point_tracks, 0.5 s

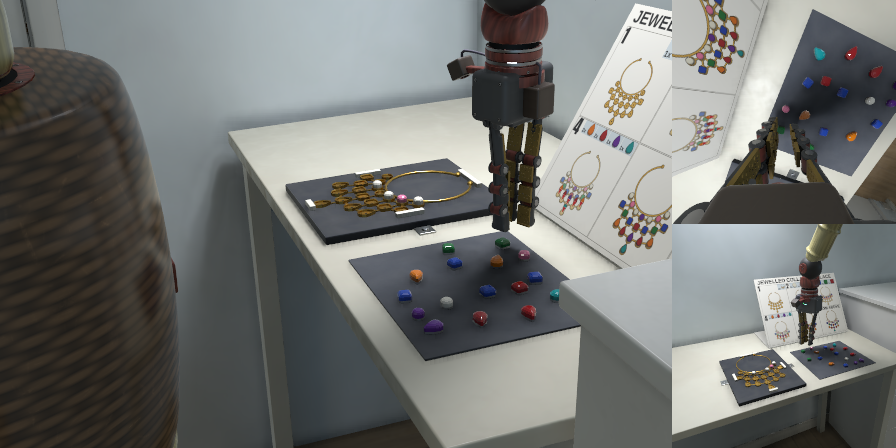R 211 -16 1042, 6 91 40, -74 31 -60, 19. Camera 1246, -6 -92 -39
0: (511.0, 115.1, 0.994)
1: (518.2, 205.3, 1.054)
2: (498.2, 214.9, 1.031)

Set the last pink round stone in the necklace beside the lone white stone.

0: (528.2, 126.8, 0.977)
1: (535.4, 218.2, 1.036)
2: (515.2, 228.2, 1.012)
